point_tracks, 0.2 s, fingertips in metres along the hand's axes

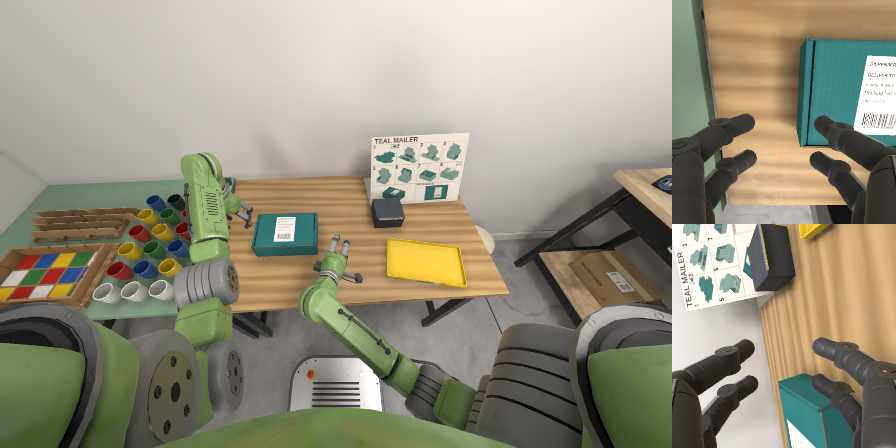R 19 83 751, 25 -42 87, -13 88 46, 50, tips 18 -33 146, 18 33 147, -18 33 147, -18 -33 146. L -347 -8 792, 0 53 85, 100 -3 2, 51, tips 18 33 146, 18 -33 146, -18 -33 147, -18 33 146. Base. Head 0 54. Camera 812, 0 -58 -81
0: (331.3, 269.3, 0.646)
1: (342.1, 239.0, 0.735)
2: (339.2, 256.2, 0.767)
3 thumb: (0.018, -0.033, 0.146)
4 index: (0.018, 0.033, 0.147)
5 middle: (-0.018, 0.033, 0.147)
6 ring: (-0.018, -0.033, 0.146)
10: (222.4, 199.8, 0.690)
11: (247.0, 220.4, 0.793)
12: (226.8, 221.0, 0.792)
13 thumb: (0.018, 0.033, 0.146)
14 index: (0.018, -0.033, 0.146)
15 middle: (-0.018, -0.033, 0.147)
16 ring: (-0.018, 0.033, 0.146)
base: (0.000, 0.000, 0.000)
head: (0.002, 0.949)

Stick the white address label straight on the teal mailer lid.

0: (331.3, 269.3, 0.646)
1: (342.1, 239.0, 0.735)
2: (339.2, 256.3, 0.767)
3 thumb: (0.018, -0.034, 0.146)
10: (217.0, 199.1, 0.686)
11: (242.3, 219.8, 0.789)
12: (222.1, 220.4, 0.787)
16 ring: (-0.018, 0.032, 0.146)
